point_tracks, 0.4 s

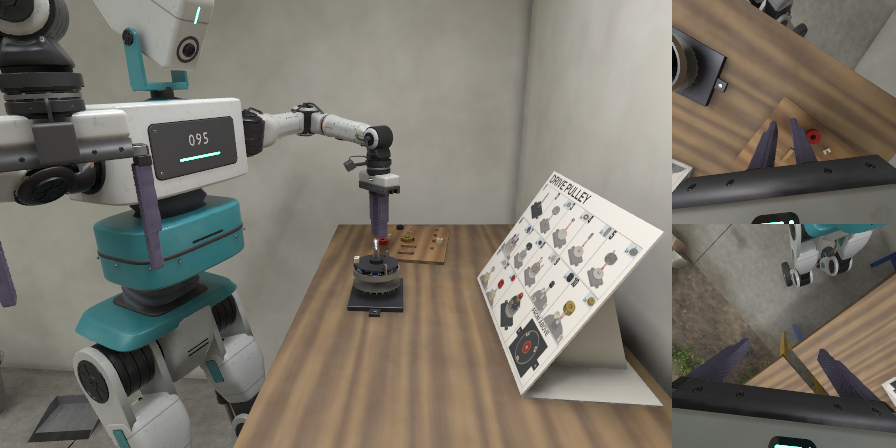R -267 52 455, 5 95 30, 82 -21 53, 128. L 121 22 1182, 4 95 29, -49 -24 84, 24. Camera 1273, -5 -95 -30
0: (59.2, 160.3, 0.419)
1: (0.8, 292.0, 0.415)
2: (158.2, 254.7, 0.494)
10: (377.8, 188.7, 1.147)
11: (373.8, 228.8, 1.201)
12: (382.8, 232.8, 1.164)

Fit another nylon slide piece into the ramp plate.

0: (59.2, 160.3, 0.418)
1: (0.5, 292.1, 0.415)
2: (158.1, 254.8, 0.494)
10: (384.9, 188.2, 1.241)
11: (379.7, 225.8, 1.292)
12: (391.1, 228.6, 1.261)
